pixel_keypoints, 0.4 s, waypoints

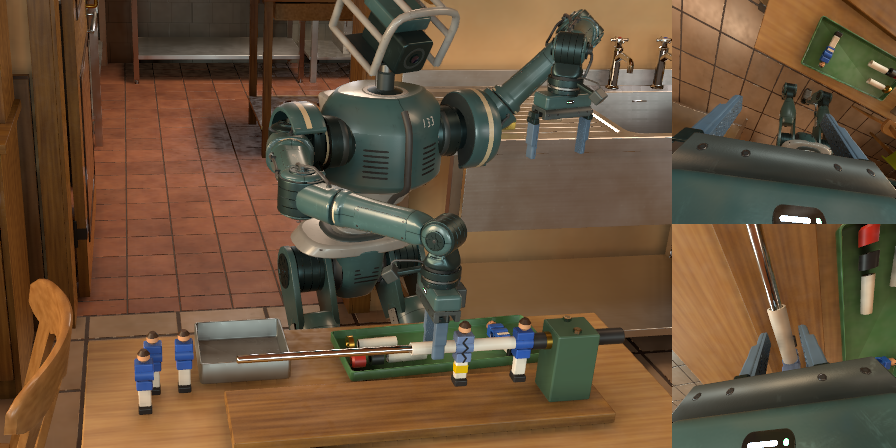R 170 210 1692, -4 92 38, -19 -38 90, 40. L 447 -151 1983, -5 92 39, -91 12 -39, 110. Base. Camera 984, 5 -92 -39

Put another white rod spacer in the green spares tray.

R602586500598682510594674490 B500500500
